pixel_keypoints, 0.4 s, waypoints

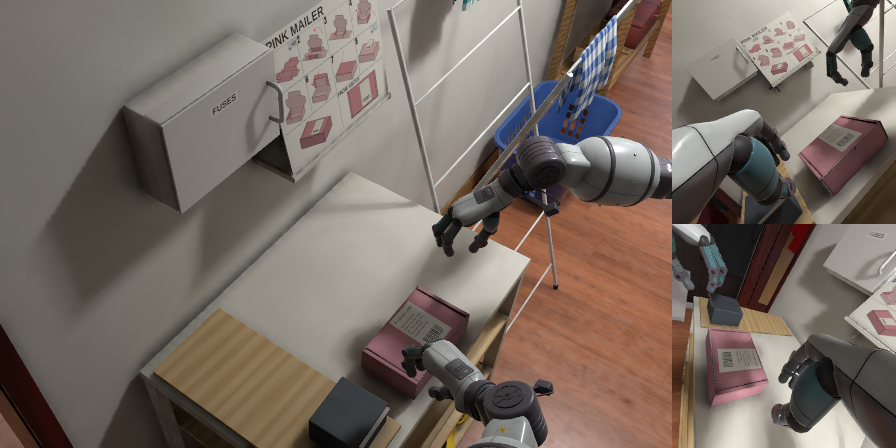R 275 49 1521, -13 70 70, -98 2 -20, 36, tips 21 30 153, 30 86 154, 6 87 155. L 170 288 1295, -26 42 87, 56 80 -22, 30, tips 21 -33 154, 30 -83 155, 6 -84 155. Base. Camera 2094, 0 -69 -73

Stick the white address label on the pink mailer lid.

R638473500635531500613532501t500501500i500500500m499501501 L617705499600749499582711500t500500500i500500500 B500500500
